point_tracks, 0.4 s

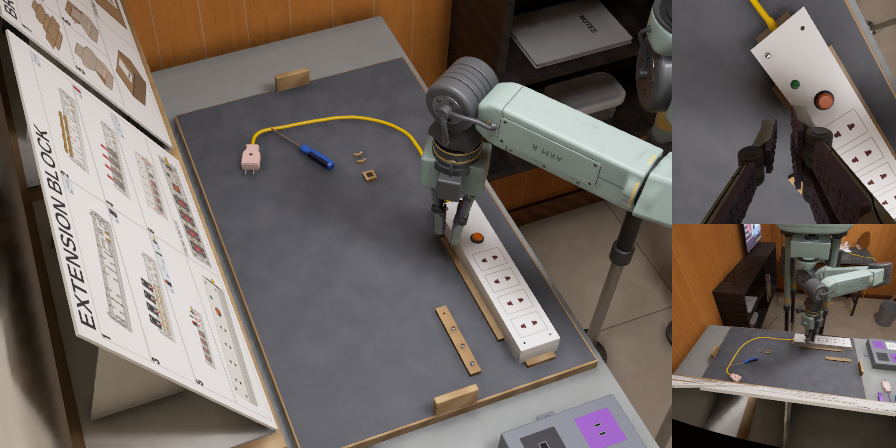R 160 0 1351, 3 64 76, 96 20 -20, 12. Base. Camera 1124, -2 -65 -76
0: (454.3, 164.0, 1.259)
1: (437.3, 220.5, 1.354)
2: (459.6, 225.1, 1.348)
base: (0.000, 0.000, 0.000)

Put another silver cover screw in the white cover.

0: (459.4, 190.6, 1.229)
1: (440.8, 254.8, 1.314)
2: (464.4, 243.6, 1.326)
